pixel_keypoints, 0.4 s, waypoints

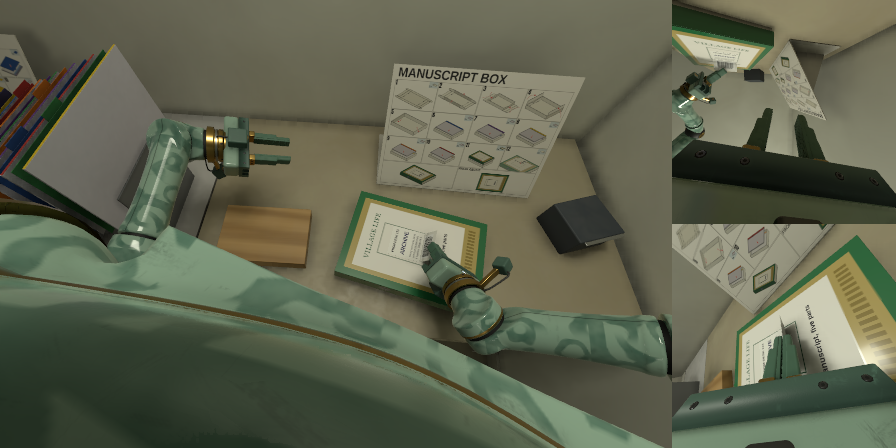R 221 56 640, -8 -51 86, 81 47 35, 0. L -112 -157 614, 94 0 33, -9 -97 25, 32. Base. Camera 1478, 0 -45 -89

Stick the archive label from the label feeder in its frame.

R622591498590529490605544507 L388382500 B500500500
